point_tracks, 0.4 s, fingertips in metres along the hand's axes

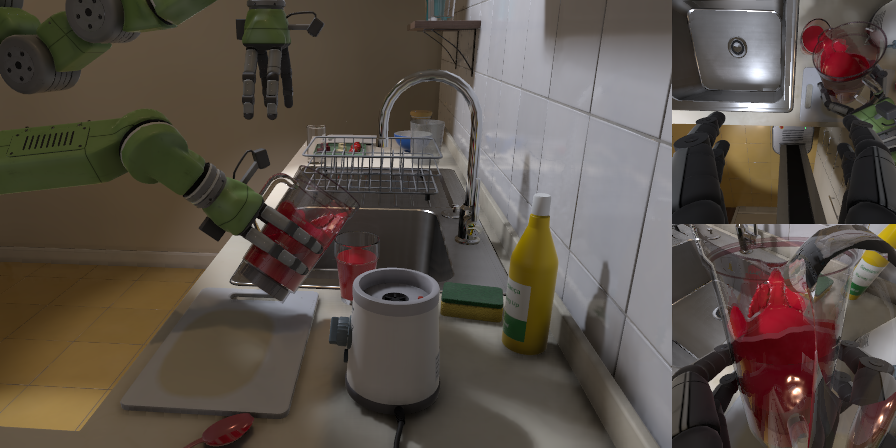R -67 36 815, 68 54 49, 47 19 -86, 89, tips 18 -52 147, 18 53 147, -18 52 147, -18 -50 147. L -109 -197 896, 0 95 33, -9 32 -94, 126, tips 18 74 147, 18 -74 147, -18 -74 147, -18 74 147. Camera 419, 0 -95 -33
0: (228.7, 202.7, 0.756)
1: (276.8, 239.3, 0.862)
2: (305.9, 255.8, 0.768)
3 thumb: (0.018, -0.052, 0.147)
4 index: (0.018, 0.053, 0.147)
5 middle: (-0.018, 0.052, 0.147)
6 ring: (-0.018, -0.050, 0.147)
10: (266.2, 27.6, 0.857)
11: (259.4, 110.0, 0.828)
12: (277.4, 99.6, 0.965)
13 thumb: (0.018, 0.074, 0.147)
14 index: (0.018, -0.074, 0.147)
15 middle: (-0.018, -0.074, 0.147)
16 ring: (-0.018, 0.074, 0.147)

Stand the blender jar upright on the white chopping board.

0: (220.5, 215.2, 0.754)
1: (278.6, 239.2, 0.856)
2: (302.9, 255.0, 0.774)
3 thumb: (0.019, -0.025, 0.144)
4 index: (0.018, 0.011, 0.141)
5 middle: (-0.018, 0.011, 0.141)
6 ring: (-0.018, -0.011, 0.141)
10: (265.8, 27.3, 0.857)
11: (259.1, 109.8, 0.828)
12: (277.1, 99.3, 0.965)
